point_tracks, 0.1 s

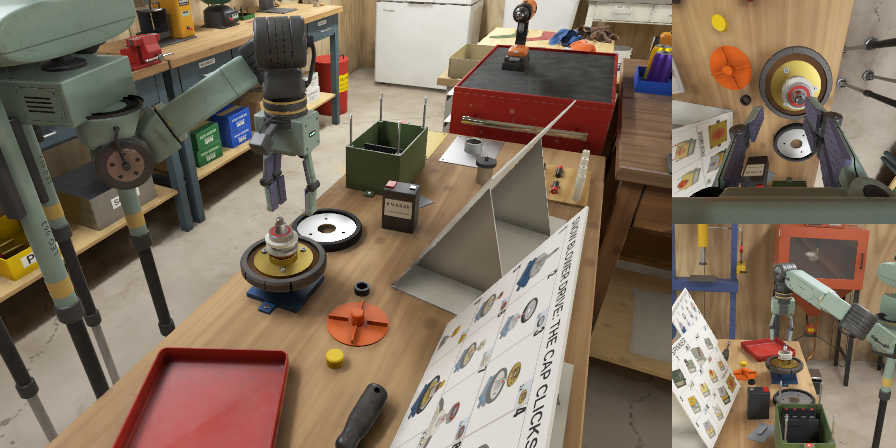R -70 -39 796, 3 85 52, -90 -21 39, 52. Base. Camera 570, -2 -85 -53
0: (286.5, 129.1, 0.733)
1: (311.6, 203.4, 0.782)
2: (273.5, 194.9, 0.810)
base: (0.000, 0.000, 0.000)

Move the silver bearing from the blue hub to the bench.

0: (271.9, 140.2, 0.744)
1: (296.7, 212.8, 0.794)
2: (259.6, 203.8, 0.821)
